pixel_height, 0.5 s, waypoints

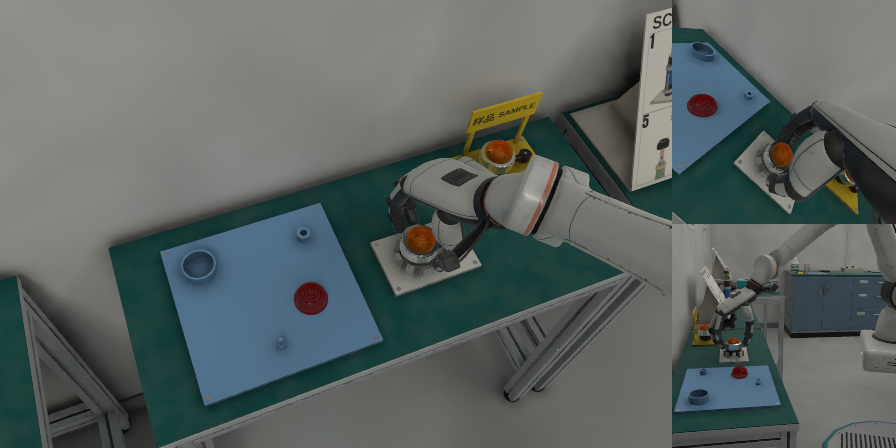R 165 828 498, 0 100 0, -54 0 84, 64, tips 22 24 176, 34 109 178, 9 109 177, -14 57 94, -30 56 85. Camera 880, 3 84 53, 100 -4 0

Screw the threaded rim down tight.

R421237053499432501501t500500500m500500500r500500499l500500500
